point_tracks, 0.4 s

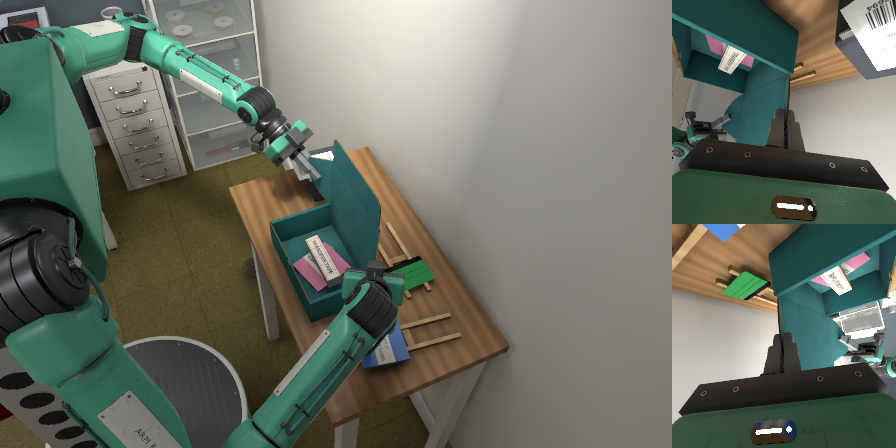R 80 92 1101, 11 -25 96, -99 -12 8, 2. L -45 -119 1282, 67 73 15, 57 -63 53, 2. Base. Camera 1065, 1 -64 -76
0: (371.8, 290.5, 0.985)
1: (379.8, 269.2, 1.100)
2: (369.0, 267.8, 1.102)
10: (281.0, 134.2, 1.264)
11: (318.5, 169.9, 1.287)
12: (313.0, 175.3, 1.276)
base: (0.000, 0.000, 0.000)

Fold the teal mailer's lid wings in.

0: (347.9, 283.4, 0.996)
1: (371.6, 268.6, 1.104)
2: (362.6, 265.1, 1.109)
10: (271.2, 146.7, 1.239)
11: (314.2, 174.4, 1.280)
12: (311.5, 180.3, 1.267)
